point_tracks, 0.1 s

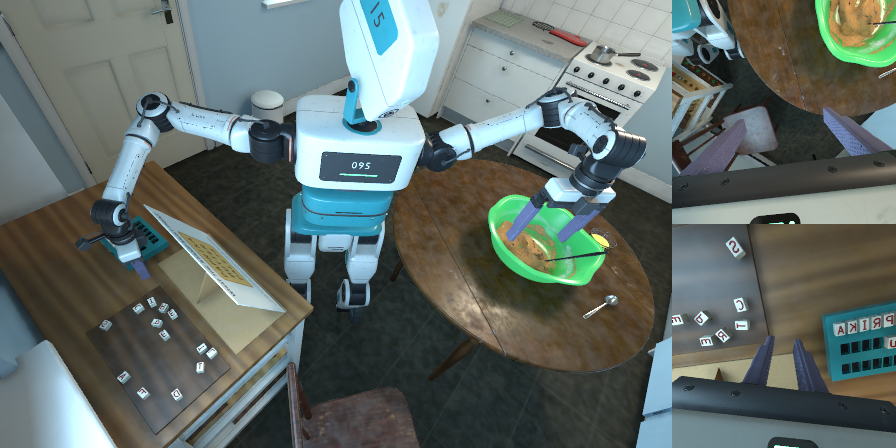R -581 138 1013, -12 64 76, -51 -69 50, 32. L 492 27 817, -12 64 75, 99 2 14, 128. Base. Camera 1003, 12 -64 -75
0: (128.7, 245.5, 0.922)
1: (144.5, 275.5, 1.000)
2: (140.7, 262.4, 1.026)
10: (569.1, 199.9, 0.727)
11: (564.2, 234.8, 0.828)
12: (509.2, 233.6, 0.807)
base: (0.000, 0.000, 0.000)

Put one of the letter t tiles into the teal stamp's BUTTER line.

0: (137.6, 259.8, 0.897)
1: (156.4, 287.9, 0.979)
2: (145.9, 277.5, 0.997)
10: (569.1, 199.8, 0.727)
11: (564.2, 234.8, 0.828)
12: (509.2, 233.5, 0.807)
